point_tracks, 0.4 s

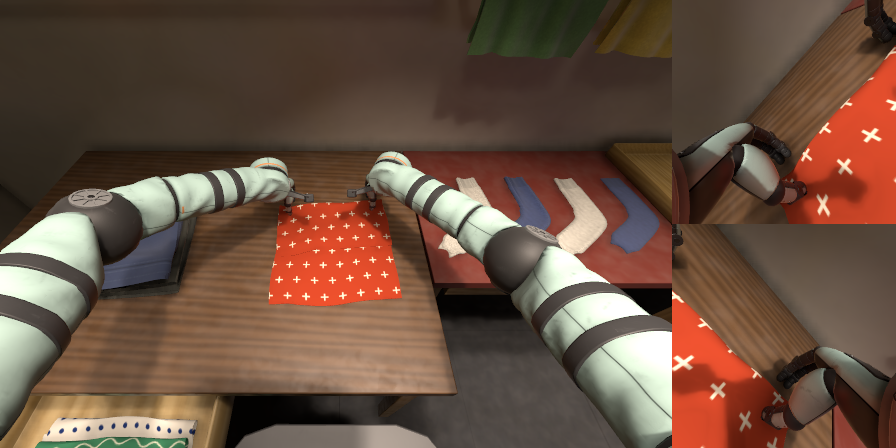R 95 -66 774, 0 63 78, -3 -78 63, 35, tips 12 15 104, 18 63 106, 3 63 106. L -124 -51 762, 0 63 78, 3 78 -63, 35, tips 13 -16 104, 18 -63 106, 3 -63 106. Base. Head 0 41. Camera 1331, 0 -63 -77
0: (374.3, 164.7, 0.681)
1: (370.7, 206.6, 0.757)
2: (368.5, 192.1, 0.791)
3: (0.012, 0.015, 0.104)
4: (0.018, 0.063, 0.106)
5: (0.003, 0.063, 0.106)
10: (283.0, 169.7, 0.669)
11: (288.5, 211.7, 0.745)
12: (290.1, 196.9, 0.780)
13: (0.013, -0.016, 0.104)
14: (0.018, -0.063, 0.106)
15: (0.003, -0.063, 0.106)
base: (0.000, 0.000, 0.000)
head: (0.001, 0.722)

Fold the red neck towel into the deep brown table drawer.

0: (374.1, 165.5, 0.683)
1: (370.5, 207.3, 0.758)
2: (368.4, 192.8, 0.793)
10: (283.3, 171.0, 0.672)
11: (288.7, 213.1, 0.747)
12: (290.3, 197.9, 0.783)
13: (0.013, -0.014, 0.104)
